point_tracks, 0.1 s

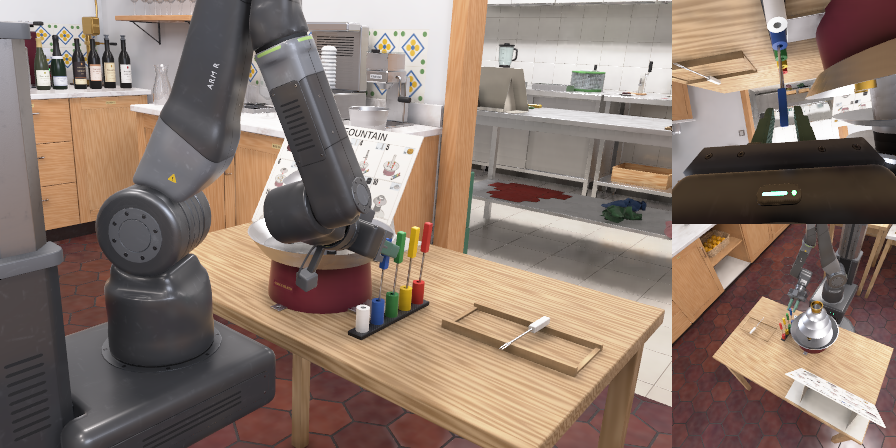R 75 37 971, 56 24 80, -74 -29 60, 28. Base. Camera 1219, 3 -96 -29
0: (340.8, 228.6, 0.876)
1: (393.5, 250.4, 0.957)
2: (370.2, 241.3, 0.986)
base: (0.000, 0.000, 0.000)

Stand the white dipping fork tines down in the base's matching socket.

0: (338.9, 224.7, 0.869)
1: (391.9, 247.4, 0.950)
2: (368.5, 238.3, 0.979)
